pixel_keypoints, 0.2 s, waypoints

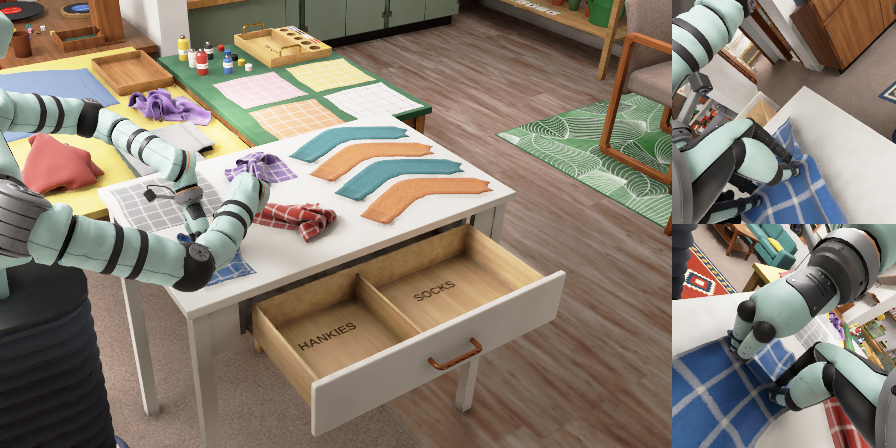R -257 42 1701, -2 84 55, -59 -45 67, 0, tips 13 30 105, 14 42 105, 5 38 52. L -313 63 1666, -2 84 55, -59 -45 67, 0, tips 13 -31 105, 15 -42 105, 5 -38 53. Base. Camera 1853, 2 -84 -55

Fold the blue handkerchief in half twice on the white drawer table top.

R386450495392520493386513496t502518493i504482491m500500500 L358464494361528495365534495t502481492i503519491m500500500 B500500500
